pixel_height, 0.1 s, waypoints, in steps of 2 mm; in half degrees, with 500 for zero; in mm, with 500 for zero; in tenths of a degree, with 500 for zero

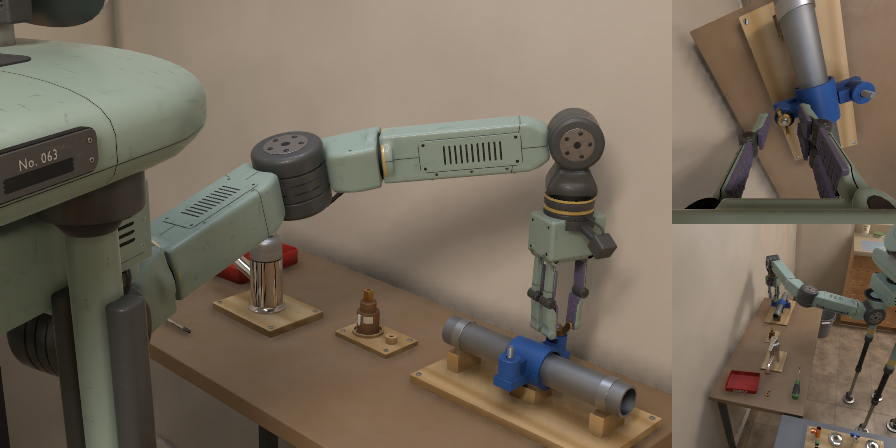R 301 524 1163, 0 100 0, -92 0 -40, 36. Base. Camera 1413, 0 32 95, 100 0 0

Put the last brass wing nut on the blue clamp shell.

R557311448500500500500 B501499500
